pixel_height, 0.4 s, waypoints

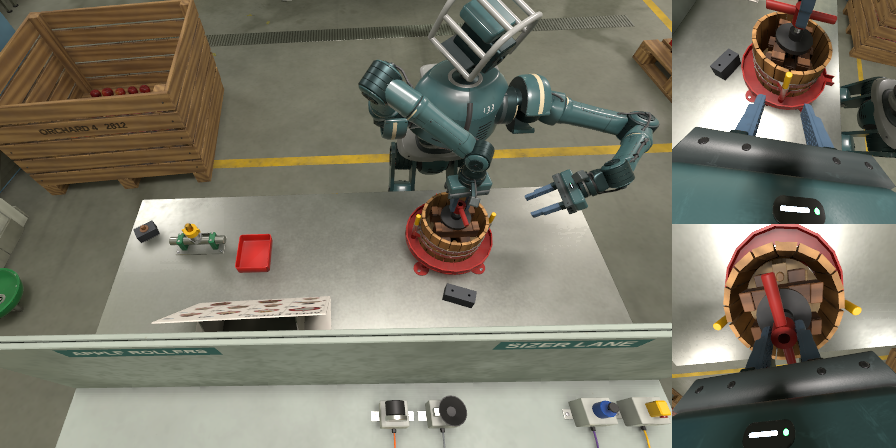R 322 893 637, 0 100 0, -99 0 -11, 32. L 530 889 631, -79 62 -1, -1 0 100, 50. Base. Camera 1116, -4 84 55, 100 5 0

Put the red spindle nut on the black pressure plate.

R459205222500500500512 L532204227500500500500 B500500500
